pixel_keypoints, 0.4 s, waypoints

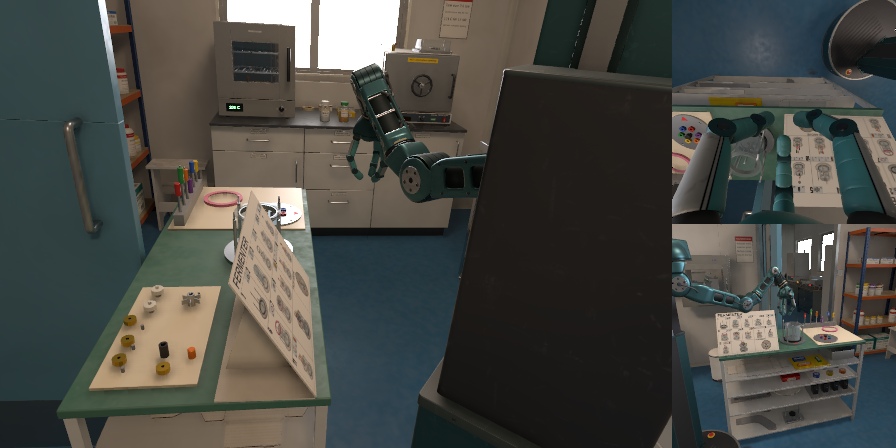R 84 -128 1084, -6 90 42, -39 37 -84, 27, tips 0 -22 153, 19 11 152, -19 11 153. Base. Camera 655, 5 -90 -43

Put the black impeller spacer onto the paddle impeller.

R535354501534421498529428504t500500500i500501500m500500499 B382513363
